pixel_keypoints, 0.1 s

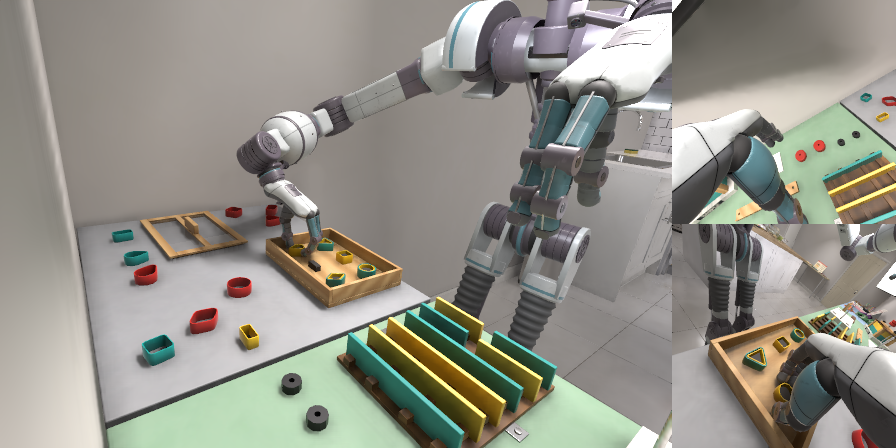R -96 55 947, -7 94 33, 85 23 -47, 34, tips 21 31 153, 34 85 155, 9 86 154. L 221 -24 357, -7 94 34, 77 -16 61, 119, tips 22 14 152, 30 -130 154, 6 -130 154. Base. Camera 416, 7 -94 -34

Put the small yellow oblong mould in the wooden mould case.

R464460498453523500471532496t500500500i500501500m500500500 L765262500 B500500500
